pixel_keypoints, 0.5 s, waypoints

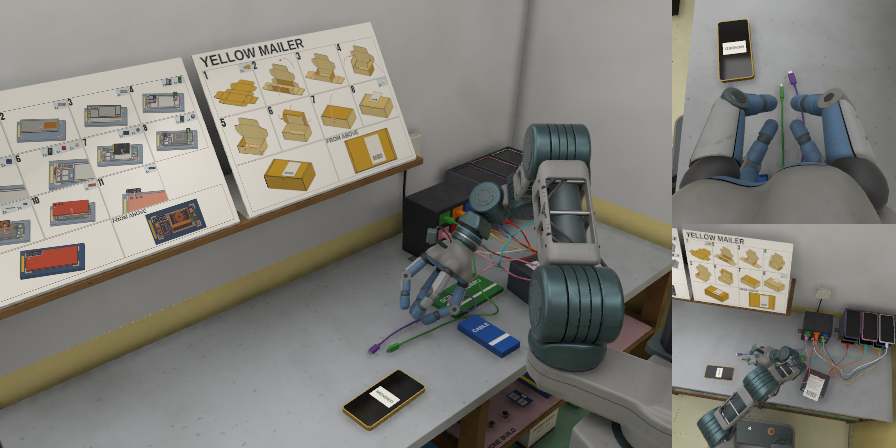R 165 173 1334, -57 82 0, 3 2 100, 32, tips 0 -26 157, 25 0 157, 0 26 157, -26 0 158. Base. Camera 854, -1 -88 -47

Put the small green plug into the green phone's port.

R610559501579635498577630502t500500500i500500500m500500500r499500500 B500500500
